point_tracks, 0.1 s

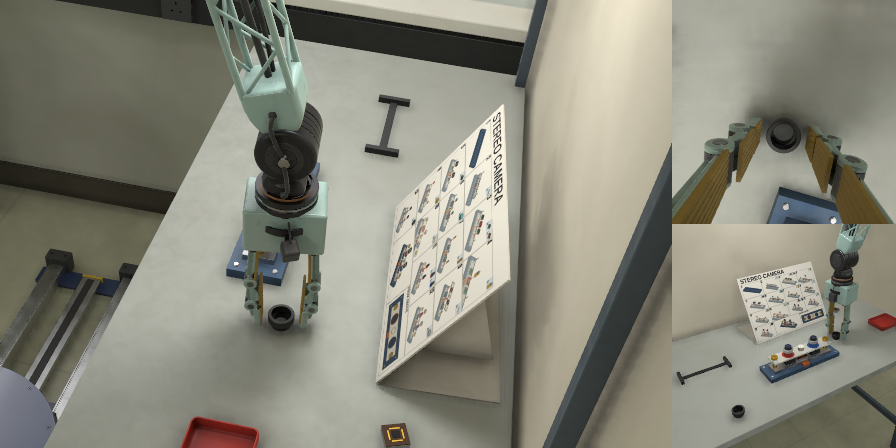R -88 137 1357, -7 74 67, -100 -6 -4, 59. Base. Camera 1851, 8 -74 -67
0: (282.8, 255.2, 1.277)
1: (305.0, 310.0, 1.359)
2: (255.6, 307.1, 1.356)
base: (0.000, 0.000, 0.000)

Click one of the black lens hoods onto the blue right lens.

0: (282.8, 255.2, 1.277)
1: (292.7, 309.3, 1.358)
2: (268.2, 307.8, 1.357)
